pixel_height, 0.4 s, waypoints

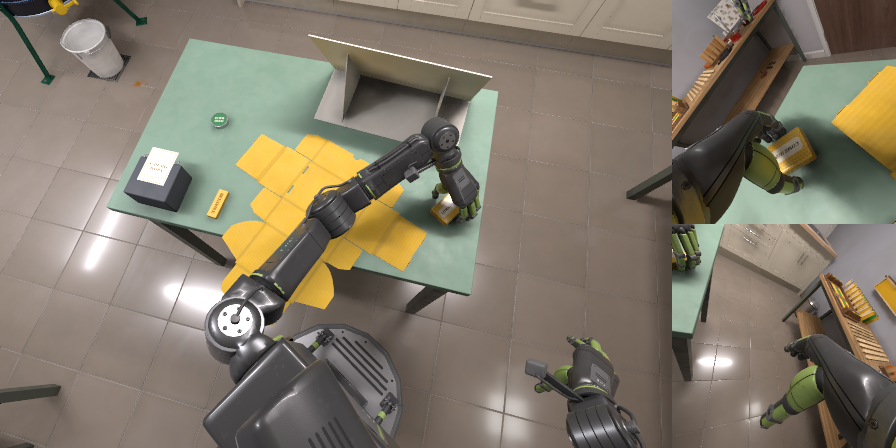R 398 776 -18, 0 100 0, 70 0 72, 96, tips 15 -12 123, 21 106 124, 4 106 125, -13 107 122, -28 104 102. L 254 888 361, 0 100 0, -66 0 75, 72, tips 15 -3 125, 21 -91 125, 4 -90 125, -12 -91 122, -28 -92 108. Base. Camera 909, -4 94 34, 100 4 0

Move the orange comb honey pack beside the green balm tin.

R557363133500500500500 L447206021500500500490t500496500i500507500m500507500r500507500l500508501 B500500500
